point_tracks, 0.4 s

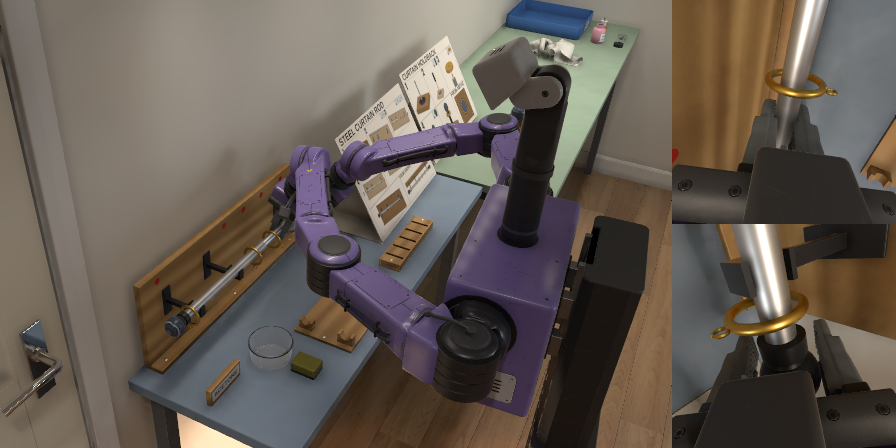R -69 -51 1796, -60 46 66, -65 -75 -7, 54. L -130 14 1644, -37 66 65, 81 57 -13, 17. Base. Camera 1073, 4 -83 -55
0: (336.1, 178.7, 1.717)
1: (317.0, 213.6, 1.798)
2: (297.7, 191.4, 1.793)
10: (295.7, 192.9, 1.565)
11: (284.9, 233.6, 1.641)
12: (272.1, 224.4, 1.646)
base: (0.000, 0.000, 0.000)

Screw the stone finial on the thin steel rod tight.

0: (344.6, 180.8, 1.708)
1: (317.3, 209.2, 1.791)
2: (301.7, 184.4, 1.775)
10: (295.7, 192.9, 1.567)
11: (281.8, 231.8, 1.643)
12: (274.8, 226.7, 1.645)
